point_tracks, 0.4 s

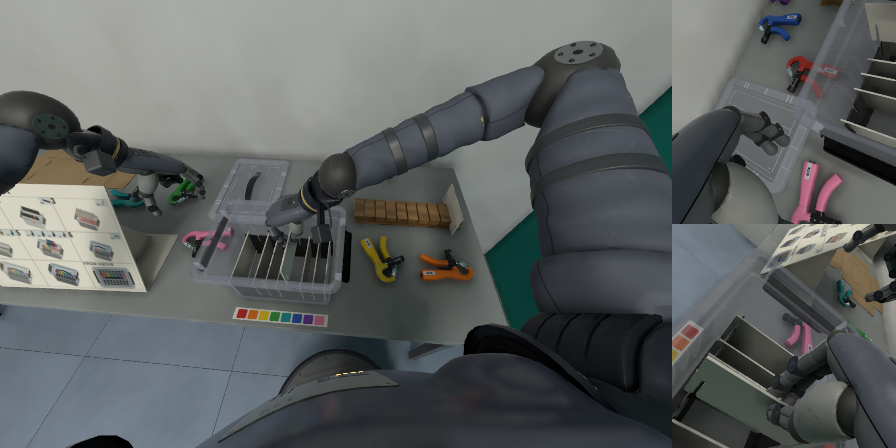R -109 37 519, -6 59 80, -99 -11 0, 0, tips 15 41 125, 24 54 126, 6 54 126, -10 42 56, -22 42 51. L -351 -50 502, -12 70 71, -61 51 -61, 75, tips 15 -2 124, 24 -92 125, 6 -92 125, -10 -40 66, -21 -39 59. Base. Camera 620, 0 -59 -81
0: (280.8, 205.1, 0.422)
1: (292.1, 239.5, 0.519)
2: (283.5, 238.6, 0.519)
3: (0.015, 0.041, 0.125)
4: (0.024, 0.054, 0.126)
5: (0.006, 0.054, 0.126)
6: (-0.010, 0.042, 0.056)
7: (-0.022, 0.042, 0.051)
10: (153.8, 151.2, 0.417)
11: (154.8, 210.9, 0.473)
12: (198.8, 191.6, 0.530)
13: (0.015, -0.002, 0.124)
14: (0.024, -0.092, 0.125)
15: (0.006, -0.092, 0.125)
16: (-0.010, -0.040, 0.066)
17: (-0.021, -0.039, 0.059)
base: (0.000, 0.000, 0.000)

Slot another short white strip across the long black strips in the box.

0: (283.8, 214.3, 0.446)
1: (294.0, 245.8, 0.542)
2: (285.6, 244.9, 0.542)
3: (0.016, 0.053, 0.121)
4: (0.023, 0.048, 0.124)
5: (0.005, 0.048, 0.123)
6: (-0.011, 0.042, 0.057)
7: (-0.021, 0.041, 0.052)
10: (153.9, 151.2, 0.417)
11: (154.9, 210.8, 0.473)
12: (198.8, 191.6, 0.531)
13: (0.015, -0.002, 0.125)
14: (0.023, -0.091, 0.126)
17: (-0.021, -0.039, 0.060)
